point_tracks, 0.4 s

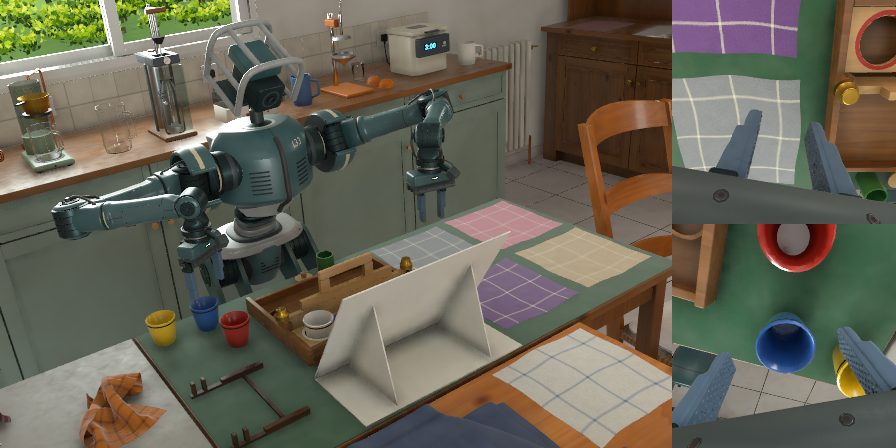R -307 143 1653, 9 91 40, -43 40 -81, 91. L 241 -23 1747, 9 91 41, -94 21 -28, 39. Base. Camera 901, -9 -91 -41
0: (197.3, 237.6, 1.605)
1: (219.4, 272.4, 1.698)
2: (192.1, 294.4, 1.608)
10: (429.3, 168.9, 1.698)
11: (420.1, 216.3, 1.739)
12: (441.3, 211.3, 1.755)
base: (0.000, 0.000, 0.000)

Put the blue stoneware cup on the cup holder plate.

0: (192.5, 247.0, 1.626)
1: (214.4, 280.7, 1.719)
2: (187.2, 303.0, 1.630)
10: (429.3, 168.9, 1.698)
11: (420.1, 216.2, 1.739)
12: (441.3, 211.3, 1.755)
